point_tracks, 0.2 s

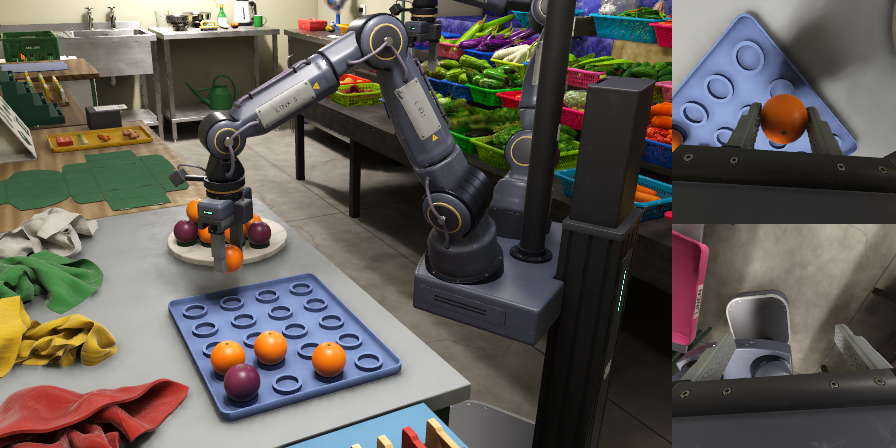R 219 -399 1701, 0 93 37, 58 -30 76, 110. L -191 62 1172, -1 93 36, 36 -34 87, 48. Base. Camera 586, 0 -93 -37
0: (422.2, 19.9, 1.657)
1: (407.3, 71.5, 1.652)
2: (431.7, 65.4, 1.750)
10: (224.1, 193.7, 1.129)
11: (236.9, 250.4, 1.202)
12: (217.9, 265.1, 1.143)
base: (0.000, 0.000, 0.000)

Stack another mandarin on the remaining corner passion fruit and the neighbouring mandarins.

0: (422.3, 19.9, 1.657)
1: (407.2, 71.5, 1.652)
2: (431.7, 65.4, 1.750)
10: (228.1, 178.8, 1.177)
11: (240.8, 234.3, 1.249)
12: (222.2, 246.9, 1.194)
